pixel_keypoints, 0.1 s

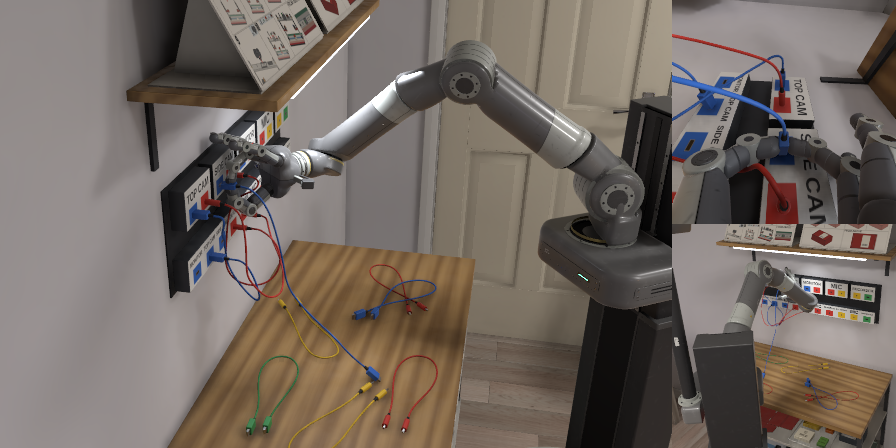R -218 -79 1636, -70 26 -66, 3 -92 -39, 5, tips 0 -16 157, 30 95 177, 0 12 160, -30 95 176. Base. Camera 1852, 1 -91 -42

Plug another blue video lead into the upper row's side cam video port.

R433421500389447500388433501t500519488i500500500m500469477r500500500 B500500500
